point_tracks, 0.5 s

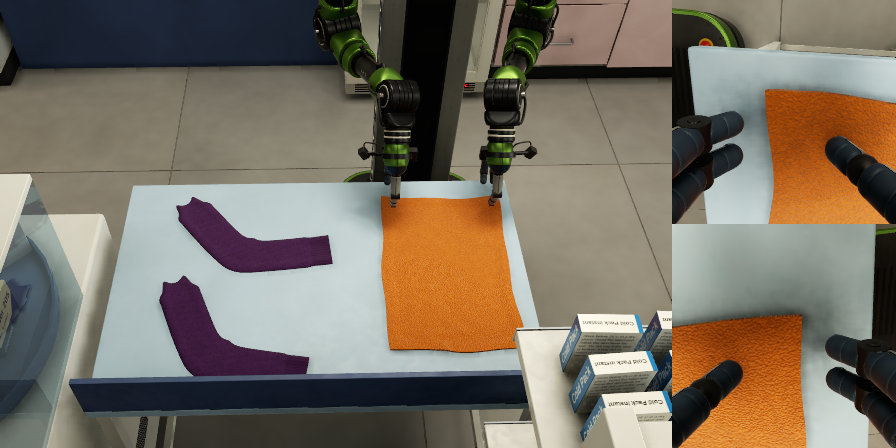R 134 -79 1738, 0 65 76, 1 -76 65, 52, tips 0 -35 145, 12 34 147, -12 34 147. L 363 -82 1740, -1 65 76, -1 76 -65, 51, tips 0 35 145, 12 -33 146, -12 -33 146. Base. Camera 1433, 0 -65 -76
0: (395.4, 152.4, 1.646)
1: (392.6, 200.8, 1.714)
2: (391.4, 178.3, 1.761)
3: (0.000, -0.035, 0.145)
4: (0.012, 0.034, 0.147)
5: (-0.012, 0.034, 0.147)
10: (498.3, 151.0, 1.649)
11: (491.5, 199.2, 1.717)
12: (487.6, 177.2, 1.763)
13: (0.000, 0.035, 0.145)
14: (0.012, -0.033, 0.146)
15: (-0.012, -0.033, 0.146)
base: (0.000, 0.000, 0.000)

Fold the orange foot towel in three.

0: (394.4, 159.4, 1.664)
1: (391.7, 204.5, 1.737)
2: (390.7, 187.2, 1.773)
3: (0.000, -0.027, 0.145)
4: (0.012, 0.025, 0.146)
5: (-0.012, 0.025, 0.146)
10: (496.0, 158.7, 1.667)
11: (489.1, 204.1, 1.739)
12: (486.1, 186.7, 1.776)
13: (0.000, 0.027, 0.145)
14: (0.012, -0.025, 0.146)
15: (-0.012, -0.025, 0.147)
